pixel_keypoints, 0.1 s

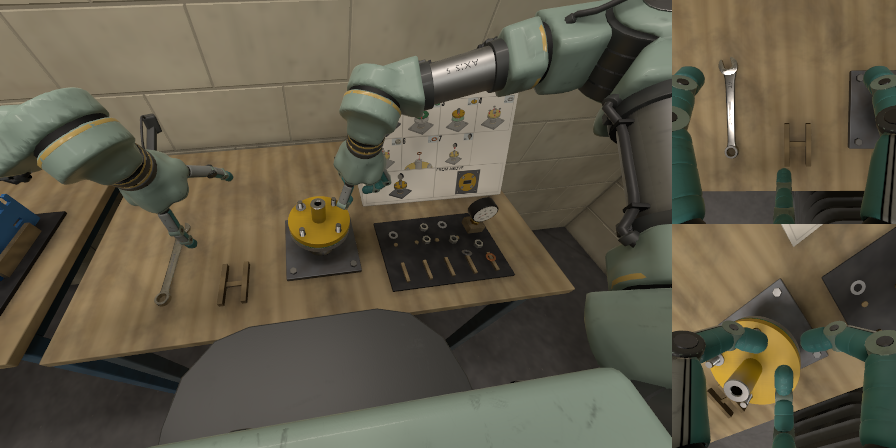R 39 -70 567, -5 40 92, 54 78 -31, 33, tips 0 -24 132, 21 12 133, -21 12 133. L -277 -45 495, -7 17 98, 80 -58 16, 142, tips 0 82 147, 71 -41 147, -71 -41 147. Base. Head -8 52. Camera 1391, 0 -62 -79

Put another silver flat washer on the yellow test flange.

R548429547531454540542479550t500500500i500500500m500500501 L314430500390429499316499501t500500500i500500500m501500500 B500500500
